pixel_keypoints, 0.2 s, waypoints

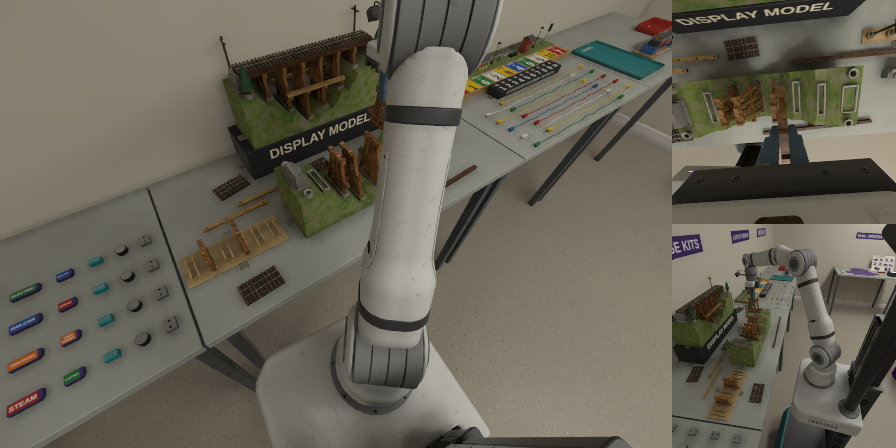R 123 -317 703, 0 60 80, 84 -43 33, 11. Base. Head -27 53. Camera 676, 0 -60 -80

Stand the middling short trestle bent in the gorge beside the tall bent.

R563258582551331574558328570
